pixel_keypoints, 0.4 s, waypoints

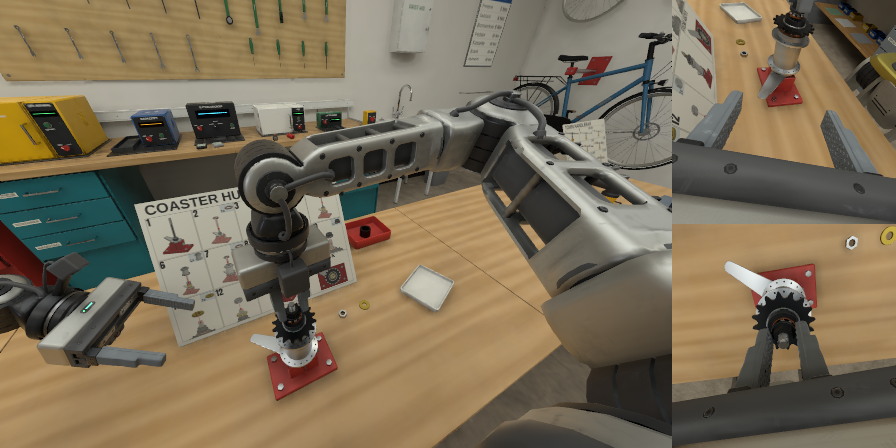R -67 125 340, 0 83 56, 87 -28 41, 24. L -257 165 353, 93 28 25, 6 56 -83, 79. Base. Camera 475, 0 -83 -56

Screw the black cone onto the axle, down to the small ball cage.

R445530499451641471459603525 L245635500317705500352614500 B500500500
